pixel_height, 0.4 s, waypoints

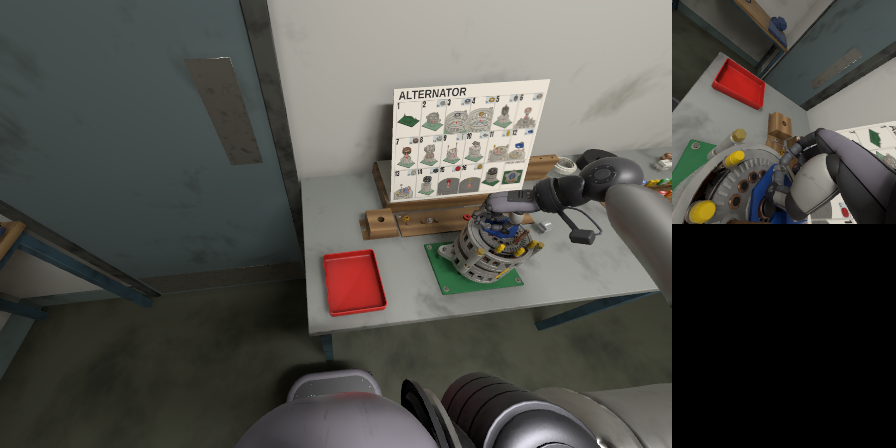R 336 447 311, 0 100 0, -89 0 45, 2, tips 15 28 90, 15 50 92, 5 37 58, -8 34 52. Base. Head -6 54. Camera 613, 0 81 58, 100 0 0

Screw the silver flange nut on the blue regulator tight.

R485226165500533500498t503522484i506476481m500500496r500500497 B500500500
